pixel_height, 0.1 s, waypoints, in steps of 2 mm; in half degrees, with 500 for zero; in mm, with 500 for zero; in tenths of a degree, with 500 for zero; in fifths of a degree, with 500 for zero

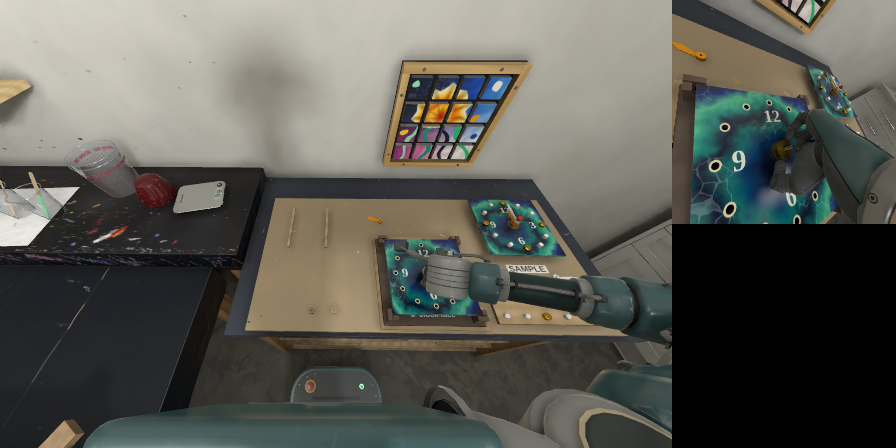R 258 585 254, 0 100 -1, 63 1 77, 20, tips 17 22 107, 18 69 108, 6 45 63, -10 43 56, -22 41 51. Base. Head 0 54. Camera 1441, 0 81 59, 100 0 0

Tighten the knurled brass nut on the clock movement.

R429272428501443500499t500501500i500500500m500499506r500499504l500498505 B500499500 E500500
